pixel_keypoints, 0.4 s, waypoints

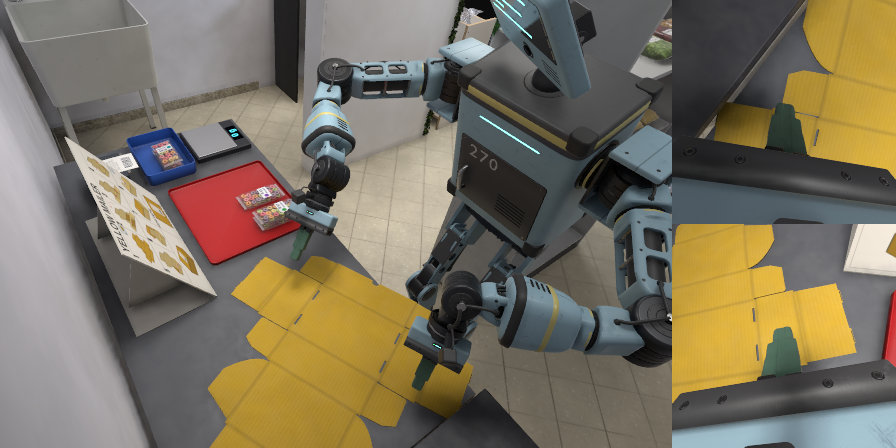R -95 73 985, -40 92 7, -87 -40 28, 0. L 163 310 811, -29 88 37, -87 -40 28, 0. Base. Camera 1734, 9 -69 -72

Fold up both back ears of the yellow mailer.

R479475500464548499454540501 L605662500 B494528498
